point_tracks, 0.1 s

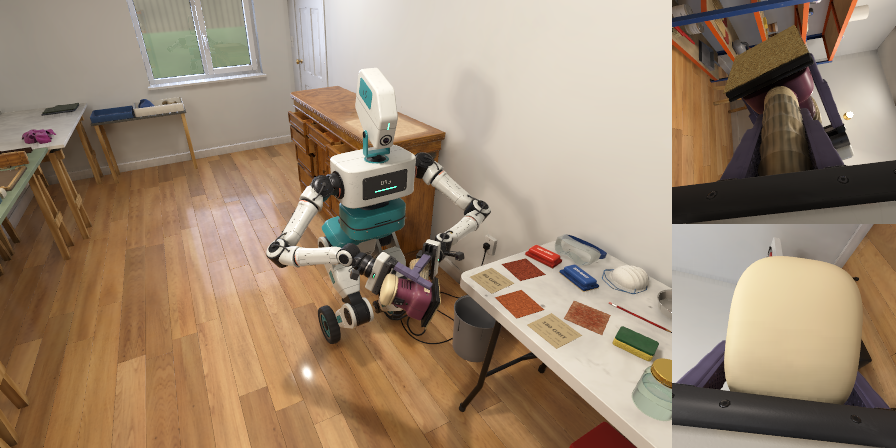R 253 221 1152, 82 47 -31, -25 79 56, 98. L 243 182 1214, -56 43 -71, -4 -87 -49, 43. Base. Camera 1669, -4 -86 -52
0: (384.9, 276.1, 1.189)
1: (427.0, 282.9, 1.119)
2: (412.5, 309.9, 1.185)
10: (426.9, 261.6, 1.299)
11: (412.6, 272.5, 1.199)
12: (411.4, 288.3, 1.230)
base: (0.000, 0.000, 0.000)

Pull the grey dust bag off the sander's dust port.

0: (384.7, 274.8, 1.188)
1: (426.2, 282.8, 1.121)
2: (412.8, 307.7, 1.180)
10: (426.7, 260.7, 1.303)
11: (412.5, 270.0, 1.199)
12: (411.1, 289.0, 1.237)
